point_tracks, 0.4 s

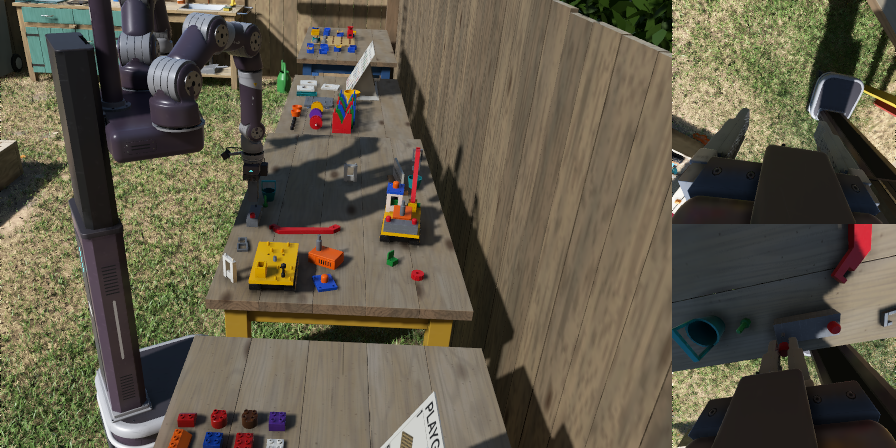R -264 -89 1912, -5 89 46, -2 46 -89, 15. L -612 -464 2160, -4 89 46, 49 42 -77, 94. Base. Camera 1677, 4 -89 -46
0: (251.8, 160.3, 1.856)
1: (253.3, 193.0, 1.927)
2: (251.7, 197.6, 1.896)
10: (162.7, 61.1, 2.105)
11: (170.1, 98.7, 2.116)
12: (161.6, 90.8, 2.204)
base: (0.000, 0.000, 0.000)

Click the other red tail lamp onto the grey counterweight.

0: (254.6, 163.7, 1.862)
1: (255.7, 197.2, 1.926)
2: (254.8, 199.8, 1.909)
10: (163.0, 61.1, 2.105)
11: (170.4, 98.8, 2.117)
12: (161.9, 90.8, 2.204)
